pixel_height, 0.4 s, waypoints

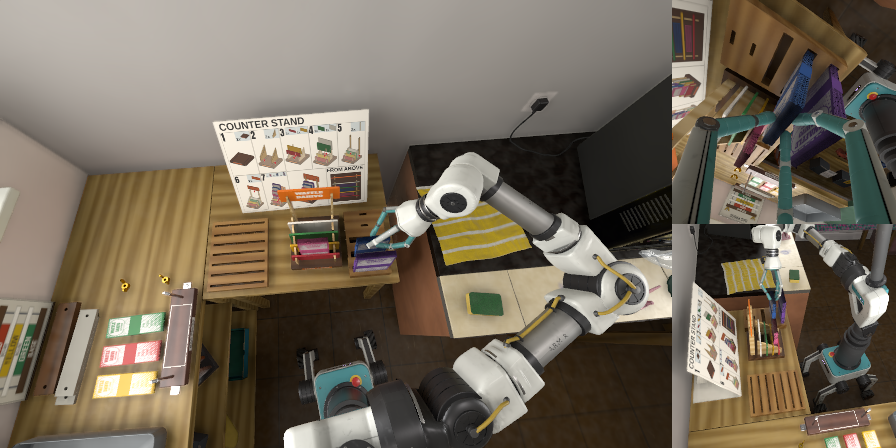R 105 716 236, -43 90 -5, 9 0 -100, 21, tips 0 -19 200, 13 10 199, -12 10 199. Camera 890, 0 93 37, 100 0 0

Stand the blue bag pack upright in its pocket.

R368222294501501500486t500506499i496495498m505495498
